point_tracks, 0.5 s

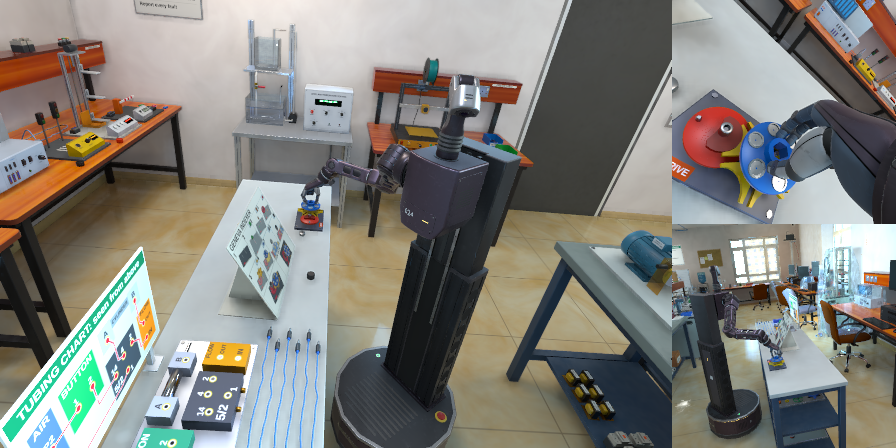R -110 -100 1706, -5 87 49, -100 -8 3, 27, tips 11 21 105, 19 61 105, 3 62 104, -8 34 56, -18 33 51. Base. Camera 868, 9 -86 -51
0: (311.1, 176.0, 1.647)
1: (315.7, 201.2, 1.705)
2: (305.2, 200.4, 1.706)
3: (0.011, 0.021, 0.105)
4: (0.019, 0.061, 0.105)
5: (0.003, 0.062, 0.104)
6: (-0.008, 0.034, 0.056)
7: (-0.018, 0.033, 0.051)
base: (0.000, 0.000, 0.000)

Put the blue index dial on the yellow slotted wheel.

0: (310.8, 180.1, 1.656)
1: (313.9, 204.8, 1.715)
2: (306.6, 204.3, 1.716)
3: (0.011, 0.033, 0.103)
4: (0.019, 0.056, 0.104)
5: (0.004, 0.056, 0.102)
